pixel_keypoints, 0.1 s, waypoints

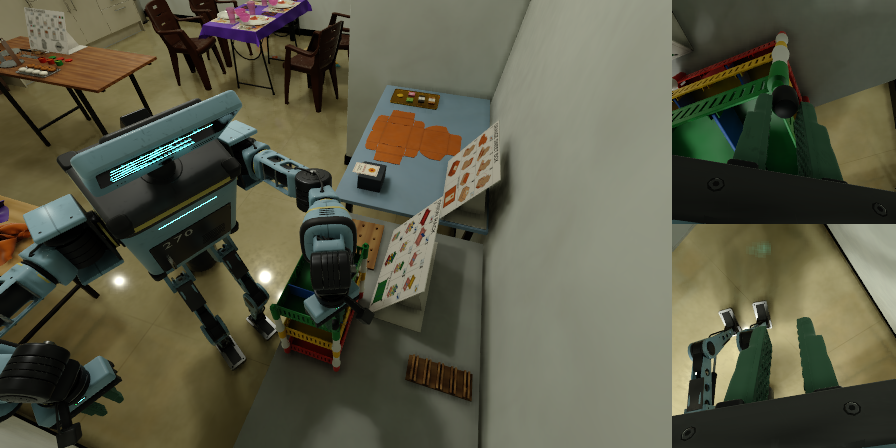R -457 360 633, 0 65 76, -70 54 -46, 22. L -6 223 730, 2 67 74, -80 46 -39, 20. Base. Camera 1070, 0 -66 -75

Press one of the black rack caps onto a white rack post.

R236742500284753499263778500 L497600515495642519501635509 B500500500
